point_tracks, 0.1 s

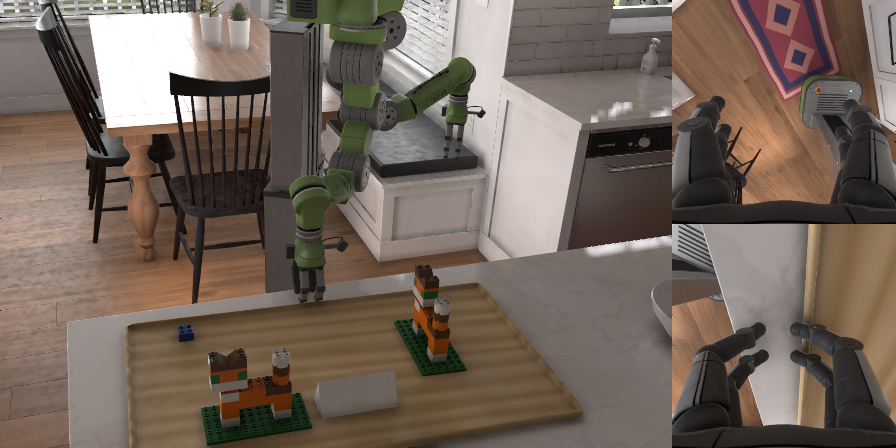R -66 163 1776, -4 89 45, 26 45 -86, 26, tips 18 -28 147, 18 15 143, -18 15 143, -18 -28 146. L 386 -253 2512, -3 89 45, -20 44 -88, 126, tips 18 74 147, 18 -74 147, -18 -74 147, -18 74 147. Base. Camera 982, 3 -89 -46
0: (307.8, 248.0, 1.721)
1: (304.6, 288.0, 1.795)
2: (309.1, 298.4, 1.756)
3: (0.018, -0.028, 0.147)
4: (0.018, 0.015, 0.143)
5: (-0.018, 0.015, 0.143)
6: (-0.018, -0.028, 0.146)
10: (456.1, 111.0, 2.457)
11: (450.8, 153.9, 2.448)
12: (453.8, 138.4, 2.576)
13: (0.018, 0.074, 0.147)
14: (0.018, -0.074, 0.147)
15: (-0.018, -0.074, 0.147)
16: (-0.018, 0.074, 0.147)
base: (0.000, 0.000, 0.000)

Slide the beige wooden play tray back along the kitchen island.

0: (311.8, 257.3, 1.691)
1: (307.1, 294.7, 1.776)
2: (314.4, 311.4, 1.716)
3: (0.018, -0.027, 0.146)
4: (0.018, 0.040, 0.148)
5: (-0.018, 0.040, 0.148)
10: (456.4, 111.1, 2.454)
11: (451.1, 154.0, 2.445)
12: (454.0, 138.3, 2.573)
